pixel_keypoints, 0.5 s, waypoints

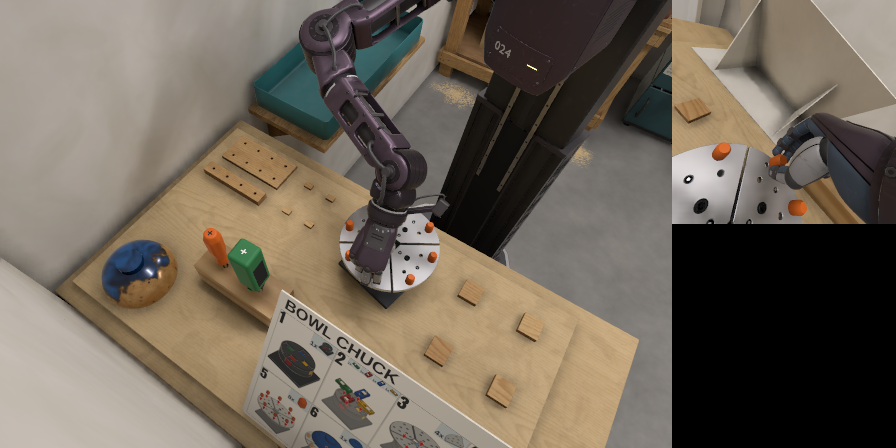R 70 87 775, -2 51 86, -41 78 -47, 9, tips 13 26 104, 20 48 105, 5 47 104, -9 35 48, -18 34 44. Base. Camera 854, 2 -51 -86

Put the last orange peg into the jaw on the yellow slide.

R545529511540569506536583512t500507498i499498499m500496498r500500500l501500501 B500500500
